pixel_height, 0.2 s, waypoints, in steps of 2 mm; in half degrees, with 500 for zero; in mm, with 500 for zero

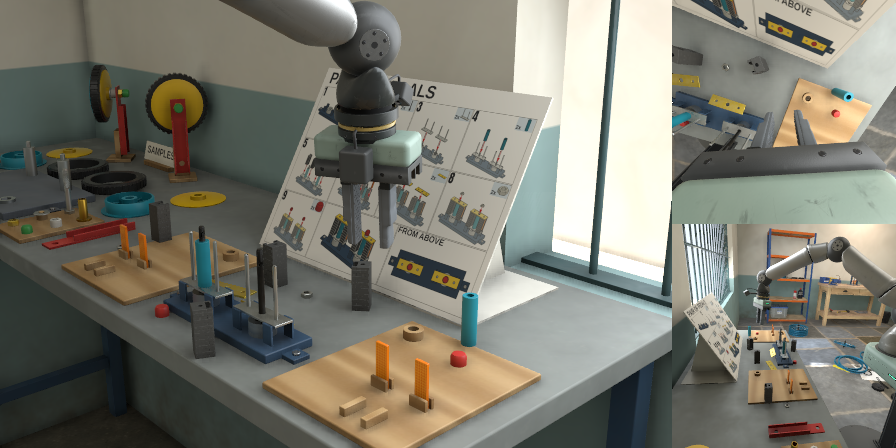R 36 307 925, 3 100 9, 91 1 -40, 28. Camera 1196, 0 30 95, 100 1 0

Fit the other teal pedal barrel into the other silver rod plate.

R418250438503510498500
